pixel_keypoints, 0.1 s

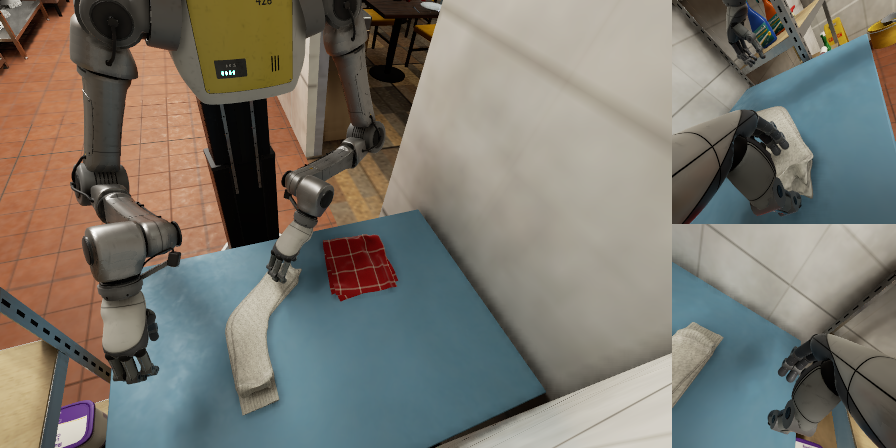R -362 252 627, -10 66 75, 18 75 -64, 50, tips 13 18 134, 25 84 135, 7 84 135, -11 84 132. L -146 118 904, -13 70 71, 50 -57 65, 62, tips 12 -12 134, 25 -90 136, 7 -89 136, -12 -90 131. Base. Camera 1642, 10 -66 -75

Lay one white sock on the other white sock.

R293651500320665497313714503t500500500i500500500r500500500 L449522518455550513441575520t500500500i500501500m500500500r500500500 B500500500
